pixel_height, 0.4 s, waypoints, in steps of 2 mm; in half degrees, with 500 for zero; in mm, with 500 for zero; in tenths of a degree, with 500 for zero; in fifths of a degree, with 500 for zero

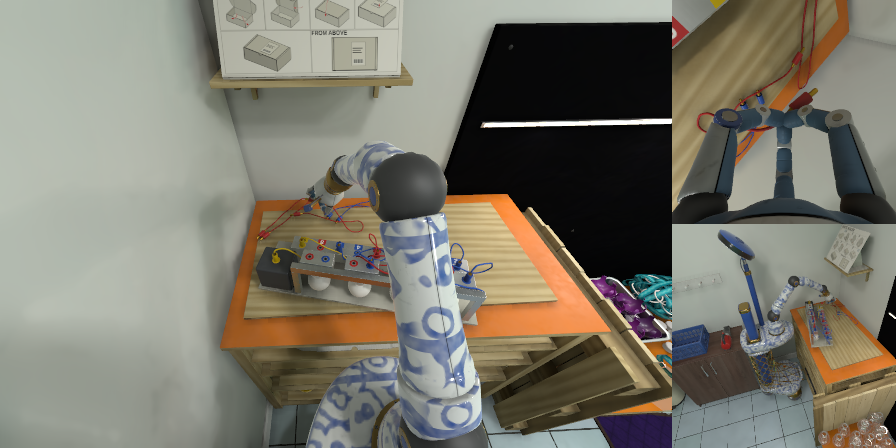R -51 582 670, -30 82 49, -23 -56 79, 0, tips 0 -6 135, 5 4 134, -7 5 135. Base. Head -3 46. Camera 1597, 0 72 70, 100 0 0

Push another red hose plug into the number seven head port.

R343190546516490473500t500509493i490492491m513492490 B500500500 E500501
